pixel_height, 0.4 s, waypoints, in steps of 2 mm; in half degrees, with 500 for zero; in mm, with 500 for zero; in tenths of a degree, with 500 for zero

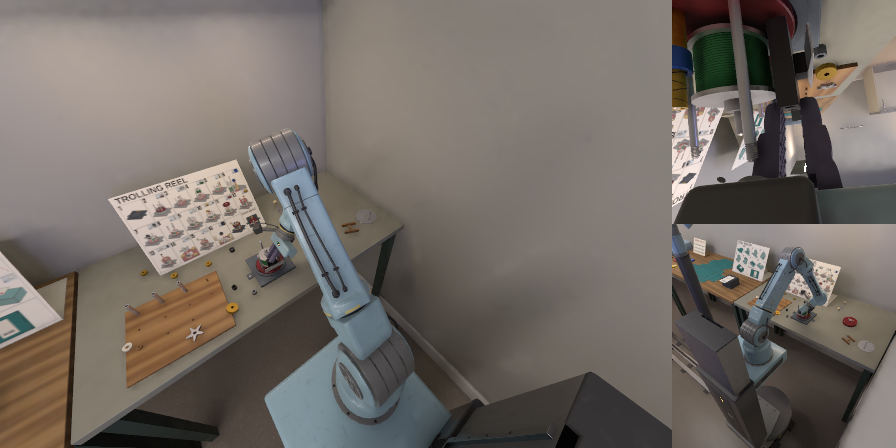R -228 622 479, -55 73 -40, 60 1 -80, 12. Base. Camera 1512, 0 70 72, 100 0 0

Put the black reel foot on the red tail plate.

R269255445500500500515 B500500500
